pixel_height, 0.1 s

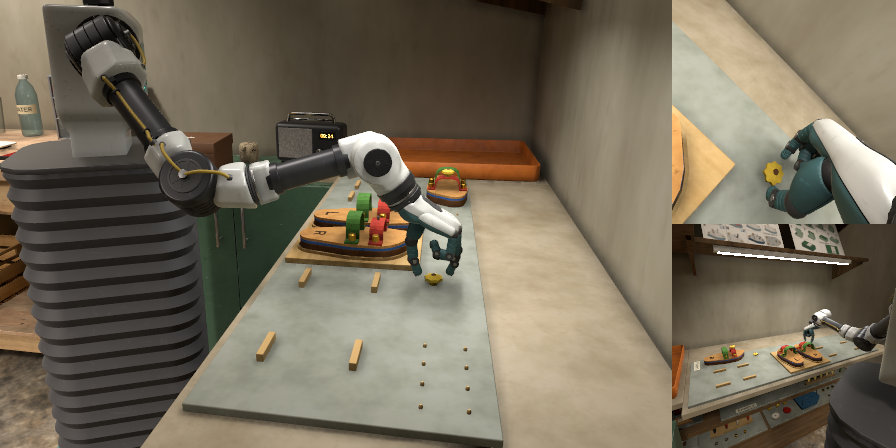R 165 386 878, 0 100 0, 100 0 1, 25, tips 15 19 124, 15 74 126, 6 44 74, -10 41 66, -21 39 59. Base. Camera 429, 0 33 94, 100 1 0

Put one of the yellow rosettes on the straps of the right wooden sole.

R433273031500503500500t500500500i500500500m500500500r500500500l500500500 B500500500
